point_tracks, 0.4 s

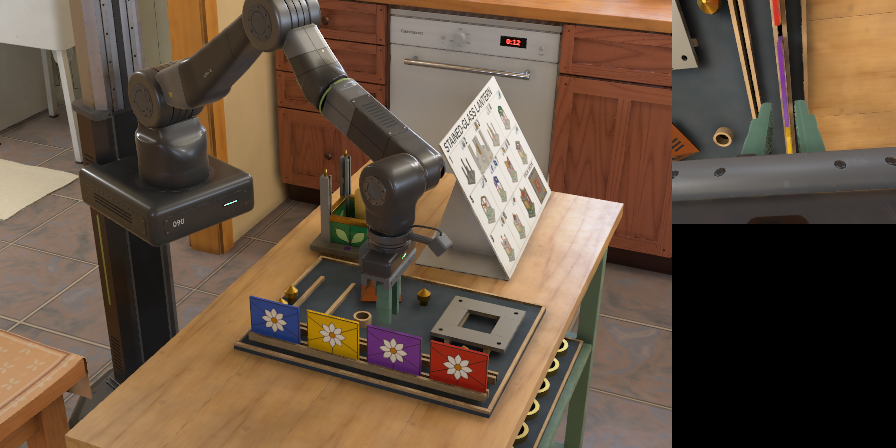R 84 139 1545, 1 89 46, -43 42 -80, 20. Base. Camera 958, -1 -89 -46
0: (388.6, 243.8, 1.490)
1: (392.3, 303.8, 1.561)
2: (382.4, 316.1, 1.529)
base: (0.000, 0.000, 0.000)

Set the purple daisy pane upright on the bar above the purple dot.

0: (388.2, 260.8, 1.503)
1: (391.9, 319.5, 1.575)
2: (382.1, 332.1, 1.542)
